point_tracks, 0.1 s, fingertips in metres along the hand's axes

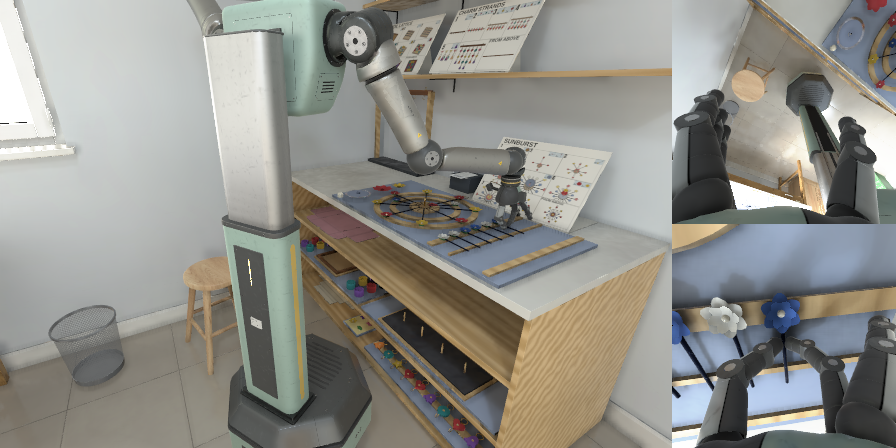R 592 2 1222, 11 90 42, 87 -29 40, 0, tips 0 -10 144, 23 94 136, 0 8 146, -23 95 135. L -224 -600 1441, 1 92 38, 85 19 -50, 126, tips 0 76 145, 23 -74 147, 0 -74 147, -23 -74 147. Base. Camera 1308, -2 -92 -38
0: (508.5, 191.1, 1.172)
1: (503.1, 224.3, 1.218)
2: (507.0, 222.6, 1.226)
3 thumb: (0.000, -0.010, 0.144)
4 index: (0.023, 0.094, 0.136)
5 middle: (0.000, 0.008, 0.146)
6 ring: (-0.023, 0.095, 0.135)
10: (278.3, 44.1, 1.396)
11: (294.6, 76.5, 1.405)
12: (267.1, 77.1, 1.478)
13 thumb: (0.000, 0.076, 0.145)
14 index: (0.023, -0.074, 0.147)
15 middle: (0.000, -0.074, 0.147)
16 ring: (-0.023, -0.074, 0.147)
base: (0.000, 0.000, 0.000)

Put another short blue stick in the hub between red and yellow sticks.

0: (508.4, 191.3, 1.172)
1: (503.0, 224.5, 1.219)
2: (506.9, 222.8, 1.227)
3 thumb: (0.000, -0.004, 0.142)
4 index: (0.023, 0.087, 0.141)
5 middle: (0.000, -0.002, 0.142)
6 ring: (-0.023, 0.088, 0.139)
10: (278.4, 44.1, 1.396)
11: (294.6, 76.5, 1.405)
12: (267.2, 77.0, 1.477)
